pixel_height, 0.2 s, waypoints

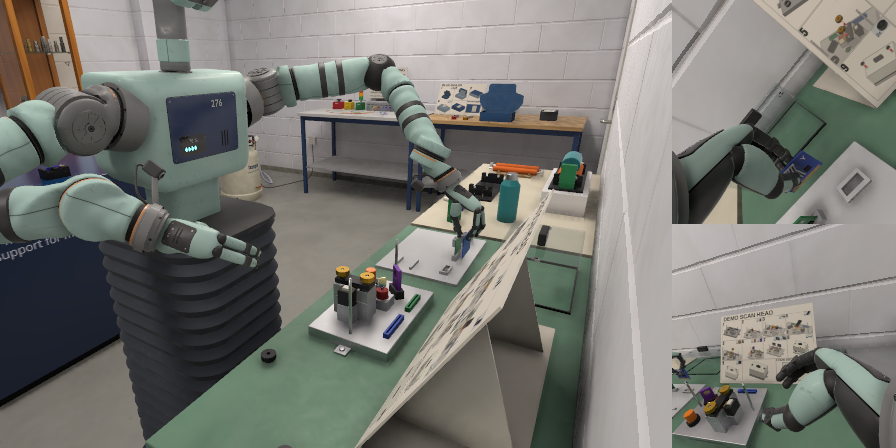R -141 258 565, 54 57 62, 75 0 -66, 35, tips 13 15 104, 20 63 105, 6 63 105. L 290 374 900, 2 100 3, -85 0 52, 8, tips 13 -28 104, 18 -48 105, 4 -49 105. Base. Camera 469, -1 36 93, 100 2 0

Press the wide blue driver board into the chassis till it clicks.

R242252212500500500501t500500500i500501500m500500500 L461236097501500500492t501489497i499507497m500504498 B500500500
